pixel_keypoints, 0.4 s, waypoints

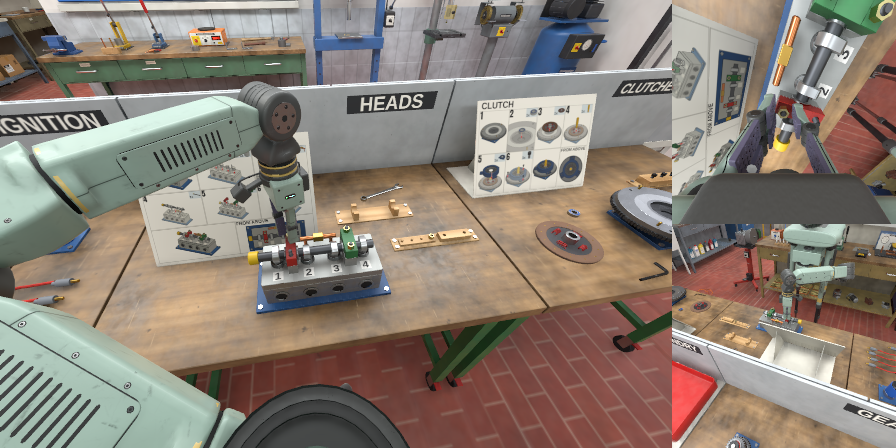R -97 14 543, -1 72 70, 48 61 -63, 21. Base. Head -10 44. Camera 544, 0 -72 -69

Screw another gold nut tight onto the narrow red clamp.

R444438500454504490452514511 B500500500 E501500
